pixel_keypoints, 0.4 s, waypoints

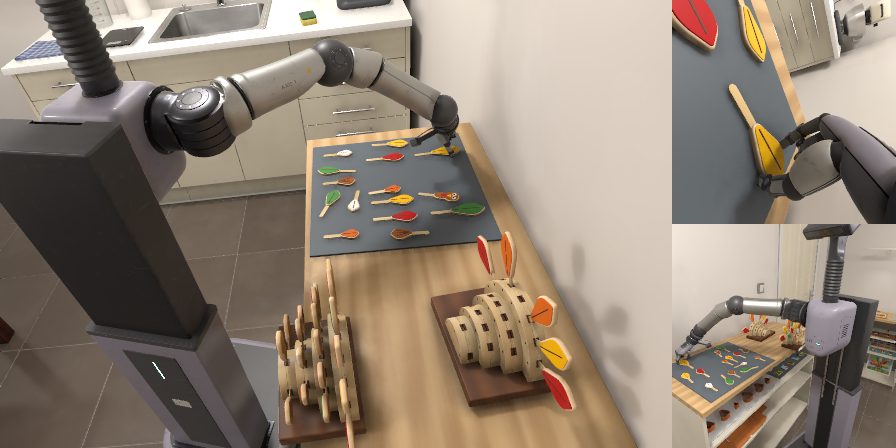R 305 -204 1213, 44 66 61, -4 -67 74, 24, tips 12 14 104, 12 65 105, 5 37 55, -9 34 50. Base. Camera 712, -11 -74 -67

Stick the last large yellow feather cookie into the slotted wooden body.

R599317484613378489610369481t501513498i501488498m500500499r500501498 B500500500
